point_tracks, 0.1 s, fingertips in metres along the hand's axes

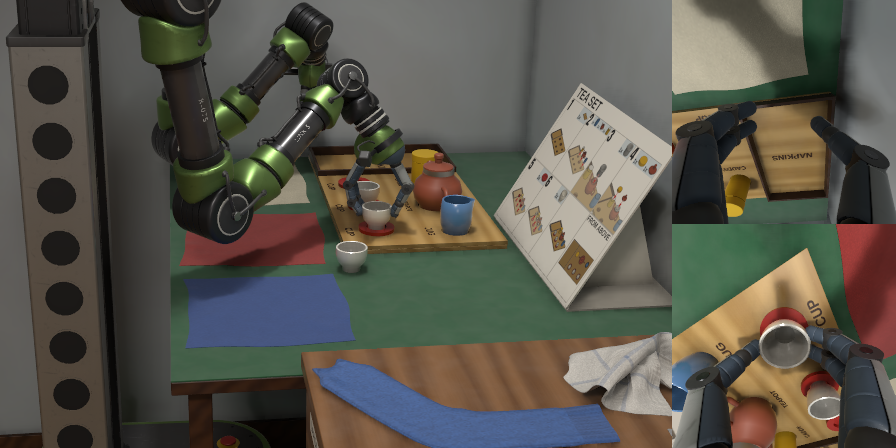R 76 -31 2023, -2 93 36, -96 -12 26, 45, tips 0 -31 145, 12 31 147, -12 30 147. L -52 -212 2372, -2 93 36, 8 -35 93, 59, tips 0 39 145, 12 -38 147, -12 -38 146. Base. Camera 763, 2 -93 -36
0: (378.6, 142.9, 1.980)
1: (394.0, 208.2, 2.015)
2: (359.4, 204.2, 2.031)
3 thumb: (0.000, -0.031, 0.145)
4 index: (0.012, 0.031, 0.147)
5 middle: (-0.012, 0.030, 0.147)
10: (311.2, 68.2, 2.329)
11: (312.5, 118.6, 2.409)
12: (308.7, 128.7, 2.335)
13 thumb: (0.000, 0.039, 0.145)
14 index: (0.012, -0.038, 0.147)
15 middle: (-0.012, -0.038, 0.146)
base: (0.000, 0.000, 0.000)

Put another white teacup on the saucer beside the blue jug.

0: (378.7, 144.8, 1.981)
1: (390.0, 209.6, 2.018)
2: (363.4, 206.5, 2.031)
3 thumb: (0.000, -0.023, 0.144)
4 index: (0.012, 0.024, 0.146)
5 middle: (-0.012, 0.024, 0.146)
10: (311.3, 68.2, 2.329)
11: (312.6, 118.6, 2.409)
12: (308.8, 128.7, 2.334)
13 thumb: (0.000, 0.038, 0.145)
14 index: (0.012, -0.038, 0.146)
